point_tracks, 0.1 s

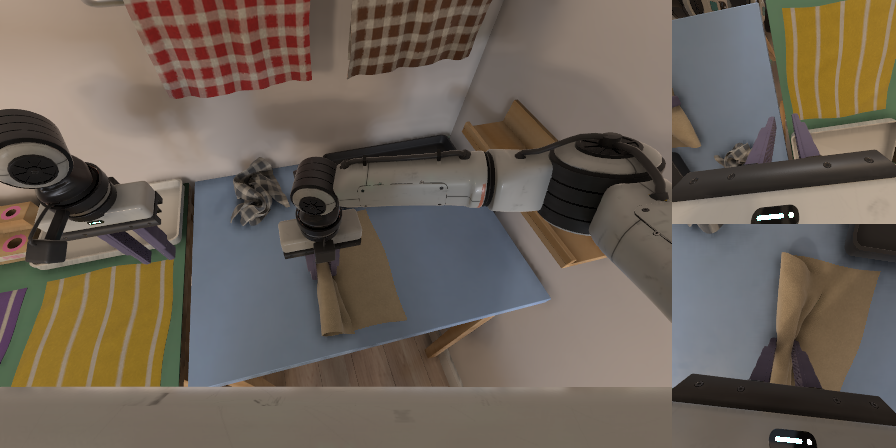R -26 95 608, 0 56 83, 98 -18 12, 28. L -316 52 524, -2 49 87, -98 18 -12, 30. Base. Head 0 56. Camera 573, 0 -56 -83
0: (320.0, 239.2, 0.508)
1: (310.7, 271.7, 0.605)
2: (333.7, 267.1, 0.610)
10: (112.9, 218.0, 0.420)
11: (141.2, 255.0, 0.521)
12: (171.0, 249.5, 0.527)
base: (0.000, 0.000, 0.000)
head: (0.000, 0.976)

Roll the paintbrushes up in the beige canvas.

0: (321.5, 239.2, 0.508)
1: (310.0, 271.9, 0.603)
2: (332.8, 267.7, 0.611)
10: (113.0, 218.0, 0.420)
11: (141.3, 255.0, 0.521)
12: (171.0, 249.5, 0.527)
